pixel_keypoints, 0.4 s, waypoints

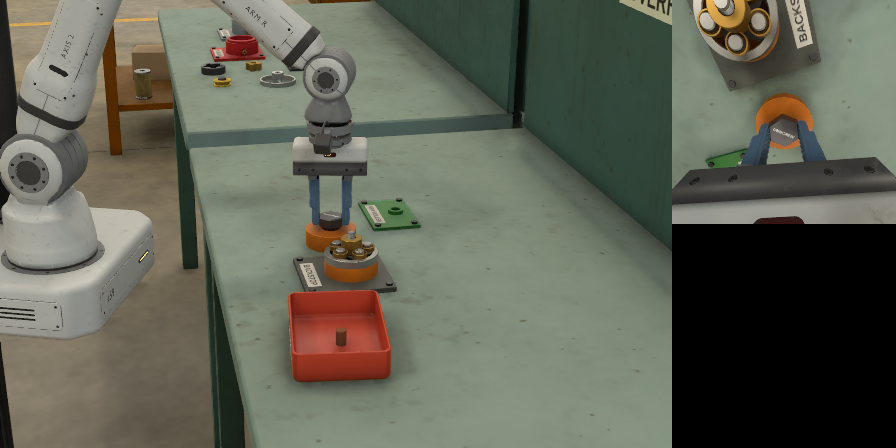R -8 -13 1726, 0 93 37, -100 -1 3, 34. Camera 680, 0 -93 -37

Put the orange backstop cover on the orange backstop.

R494357491501469492488470490
